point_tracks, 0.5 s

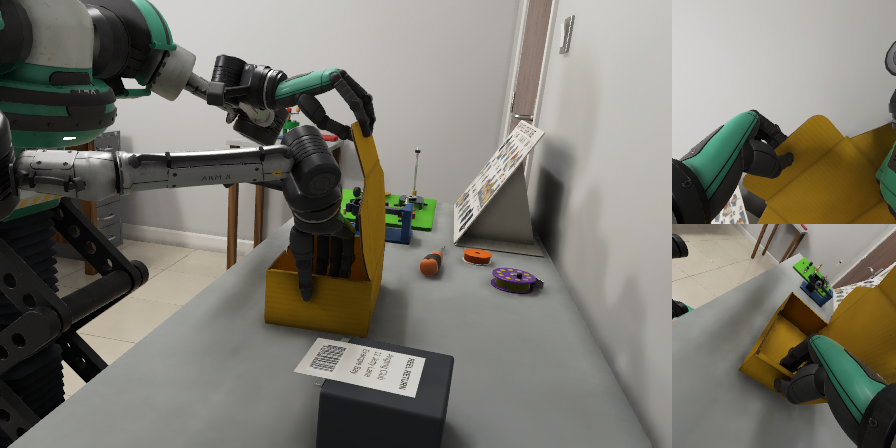R -38 87 764, -6 96 28, 17 -27 95, 5, tips 15 36 124, 20 55 125, 4 56 125, -13 56 122, -28 56 109. L 35 -132 797, 68 73 6, -68 60 43, 0, tips 15 -39 124, 21 -54 125, 4 -52 125, -13 -51 122, -28 -54 109. Base. Camera 344, 8 -96 -26
0: (312.2, 202.1, 0.730)
1: (305.7, 290.1, 0.752)
2: (309.5, 283.3, 0.775)
3: (0.015, 0.036, 0.124)
4: (0.020, 0.055, 0.125)
5: (0.004, 0.056, 0.125)
6: (-0.013, 0.056, 0.122)
7: (-0.028, 0.056, 0.109)
10: (302.1, 68.8, 0.790)
11: (354.7, 135.8, 0.802)
12: (364.4, 126.4, 0.793)
13: (0.015, -0.039, 0.124)
14: (0.021, -0.054, 0.125)
15: (0.004, -0.052, 0.125)
16: (-0.013, -0.051, 0.122)
17: (-0.028, -0.054, 0.109)
base: (0.000, 0.000, 0.000)

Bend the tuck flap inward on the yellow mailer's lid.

0: (312.7, 202.2, 0.729)
1: (306.5, 289.5, 0.754)
2: (309.7, 283.9, 0.773)
3: (0.017, 0.057, 0.116)
4: (0.020, 0.047, 0.121)
5: (0.004, 0.052, 0.122)
6: (-0.013, 0.052, 0.120)
7: (-0.027, 0.054, 0.109)
10: (280.1, 101.3, 0.806)
11: (344.6, 153.8, 0.811)
12: (351.8, 142.8, 0.802)
13: (0.017, -0.058, 0.116)
14: (0.020, -0.044, 0.120)
15: (0.004, -0.047, 0.123)
16: (-0.012, -0.046, 0.121)
17: (-0.028, -0.052, 0.109)
